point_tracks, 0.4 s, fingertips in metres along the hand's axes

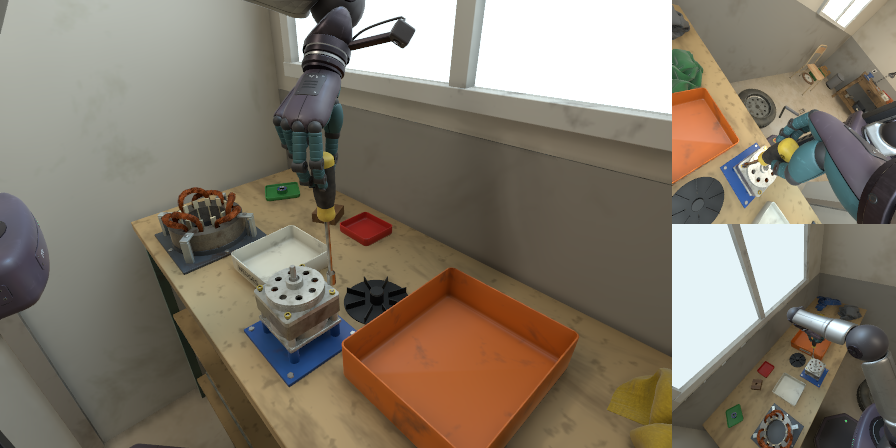R -19 -70 535, 6 85 52, -42 49 -76, 24, tips 16 26 124, 25 66 126, 6 64 125, -10 43 56, -22 42 51. Base. Camera 1360, -5 -86 -51
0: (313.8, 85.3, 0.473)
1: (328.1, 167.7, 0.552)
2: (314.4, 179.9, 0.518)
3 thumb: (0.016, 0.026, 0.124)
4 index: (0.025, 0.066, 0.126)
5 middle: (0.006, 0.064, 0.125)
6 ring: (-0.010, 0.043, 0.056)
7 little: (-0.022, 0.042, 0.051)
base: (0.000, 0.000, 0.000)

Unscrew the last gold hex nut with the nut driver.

0: (314.6, 92.3, 0.477)
1: (327.5, 175.3, 0.550)
2: (316.1, 183.1, 0.529)
3 thumb: (0.018, 0.044, 0.119)
4 index: (0.023, 0.056, 0.123)
5 middle: (0.006, 0.057, 0.123)
6 ring: (-0.011, 0.044, 0.055)
